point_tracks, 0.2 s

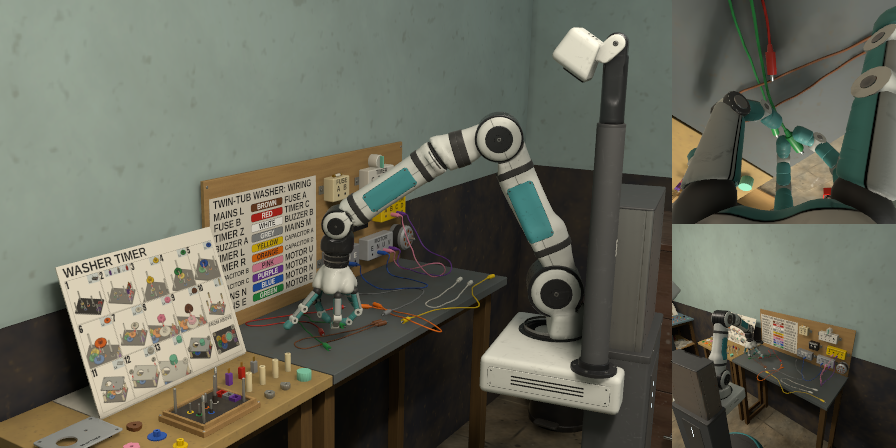R -8 237 1977, -5 96 27, 70 23 -67, 21, tips 0 -17 132, 113 -37 129, 11 14 134, -12 15 133, -112 -36 130. Base. Camera 721, 0 -97 -22
0: (334.3, 275.5, 1.944)
1: (325.7, 320.7, 1.991)
2: (337.7, 326.0, 1.963)
3: (0.000, -0.017, 0.132)
4: (0.113, -0.037, 0.129)
5: (0.011, 0.014, 0.134)
6: (-0.012, 0.015, 0.133)
7: (-0.112, -0.036, 0.130)
base: (0.000, 0.000, 0.000)

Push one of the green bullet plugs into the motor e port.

0: (337.0, 271.0, 1.940)
1: (331.0, 317.6, 1.980)
2: (338.3, 320.9, 1.963)
4: (0.112, -0.037, 0.129)
5: (0.006, 0.014, 0.131)
6: (-0.005, 0.013, 0.130)
7: (-0.112, -0.036, 0.129)
